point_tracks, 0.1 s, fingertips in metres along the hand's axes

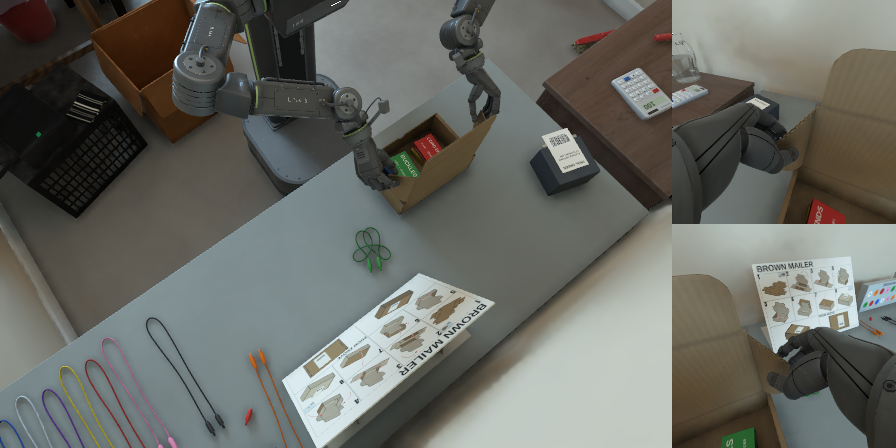R 128 -110 1080, 65 31 69, -9 94 -33, 14, tips 20 30 103, 24 60 106, 3 54 104, -10 51 101, -23 53 92. L 341 -253 1135, -17 86 48, -97 -23 7, 11, tips 18 -33 103, 17 -59 106, 2 -54 105, -10 -47 101, -23 -50 92. Base. Camera 1939, 1 -33 -94
0: (358.7, 153.4, 0.997)
1: (391.5, 168.3, 1.086)
2: (390.8, 181.7, 1.074)
3 thumb: (0.020, 0.030, 0.103)
4 index: (0.024, 0.060, 0.106)
5 middle: (0.003, 0.054, 0.104)
6 ring: (-0.010, 0.051, 0.101)
7 little: (-0.023, 0.053, 0.092)
10: (493.5, 66.7, 1.077)
11: (470.7, 116.2, 1.136)
12: (483.4, 119.0, 1.133)
13 thumb: (0.018, -0.033, 0.103)
14 index: (0.017, -0.059, 0.106)
15 middle: (0.002, -0.054, 0.105)
16 ring: (-0.010, -0.047, 0.101)
17 little: (-0.023, -0.050, 0.092)
base: (0.000, 0.000, 0.000)

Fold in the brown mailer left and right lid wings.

0: (354.2, 157.0, 0.993)
1: (385.9, 164.1, 1.089)
2: (388.0, 182.8, 1.073)
3 thumb: (0.014, 0.018, 0.105)
4 index: (0.020, 0.063, 0.106)
5 middle: (0.003, 0.062, 0.105)
6 ring: (-0.010, 0.061, 0.102)
7 little: (-0.023, 0.062, 0.092)
10: (498.6, 64.2, 1.079)
11: (467.5, 110.4, 1.141)
12: (486.0, 117.0, 1.135)
13 thumb: (0.014, -0.019, 0.105)
14 index: (0.018, -0.063, 0.106)
15 middle: (0.003, -0.061, 0.105)
16 ring: (-0.010, -0.060, 0.101)
17 little: (-0.024, -0.062, 0.092)
